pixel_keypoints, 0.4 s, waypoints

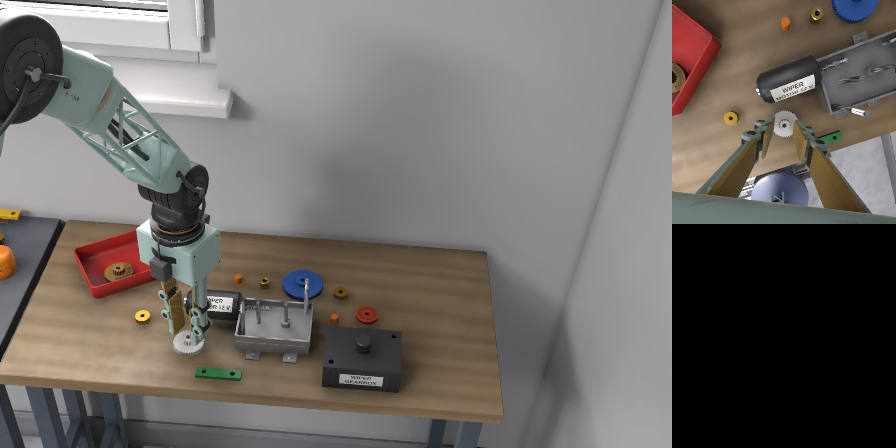R -276 189 1579, -5 76 65, 85 37 -37, 38. Camera 1237, 5 -76 -65

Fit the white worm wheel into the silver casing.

R348591506340649506365668506
